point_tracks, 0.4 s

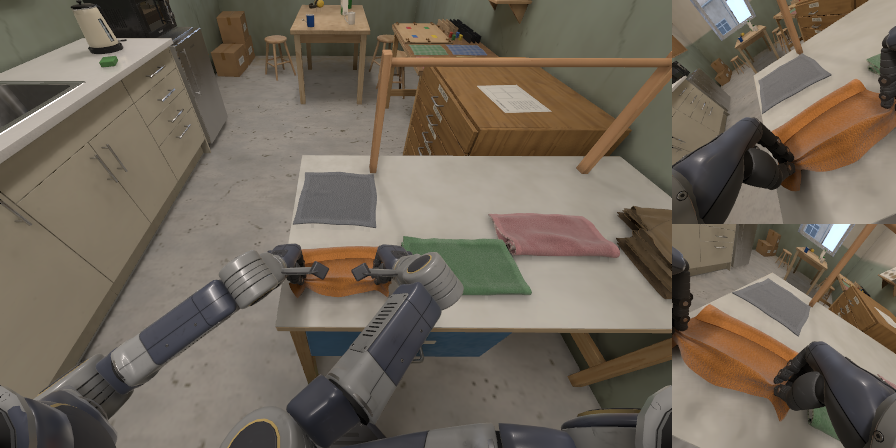R 100 127 631, -15 63 76, 0 -77 63, 0, tips 15 40 124, 22 53 127, 2 50 125, -13 47 122, -28 49 109. L -85 125 632, 16 63 76, 0 77 -64, 0, tips 16 -37 124, 21 -52 126, 7 -51 125, -13 -47 122, -28 -49 110. Base. Head 0 48. Camera 1419, 0 -67 -74
0: (393.0, 248.4, 0.539)
1: (377.2, 280.1, 0.624)
2: (376.4, 272.6, 0.637)
3: (0.015, 0.040, 0.124)
4: (0.022, 0.053, 0.127)
5: (0.002, 0.050, 0.125)
6: (-0.013, 0.047, 0.122)
7: (-0.028, 0.049, 0.109)
10: (284.1, 247.4, 0.541)
11: (299.0, 279.4, 0.626)
12: (299.7, 271.9, 0.638)
13: (0.016, -0.037, 0.124)
14: (0.021, -0.052, 0.126)
15: (0.007, -0.051, 0.125)
16: (-0.013, -0.047, 0.122)
17: (-0.028, -0.049, 0.110)
base: (0.000, 0.000, 0.000)
head: (0.000, 0.838)

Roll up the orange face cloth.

0: (400.4, 236.2, 0.482)
1: (381.9, 273.0, 0.567)
2: (380.9, 264.9, 0.579)
3: (0.021, 0.084, 0.097)
4: (0.018, 0.024, 0.111)
5: (0.006, 0.037, 0.119)
10: (278.1, 235.3, 0.483)
11: (295.3, 272.4, 0.568)
12: (296.2, 264.3, 0.581)
13: (0.022, -0.080, 0.098)
14: (0.018, -0.025, 0.112)
15: (0.005, -0.038, 0.118)
17: (-0.027, -0.050, 0.109)
head: (0.001, 0.838)
